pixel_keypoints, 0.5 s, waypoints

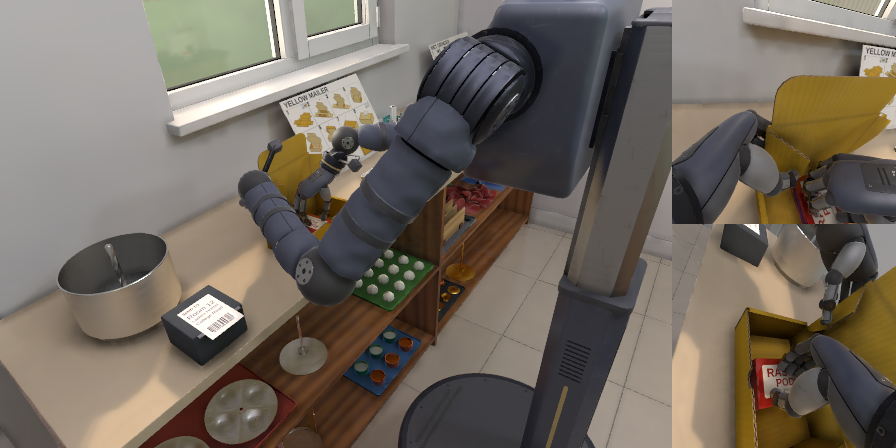R -54 -15 1174, 7 85 52, -93 24 -28, 28, tips 16 27 123, 21 69 125, 4 72 125, -12 74 122, -27 75 110. L -159 -71 1120, 44 25 86, 82 29 -50, 30, tips 13 -20 124, 21 -66 125, 4 -65 125, -12 -67 121, -27 -67 109. Base. Camera 1433, -8 -85 -52

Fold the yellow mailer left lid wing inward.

R476434505489489505471497504t499495501i500502501m500500500r500500500l500500500 L408431510443458511431452507t501500500i500509500m500509500r500499500l500510500 B500500500
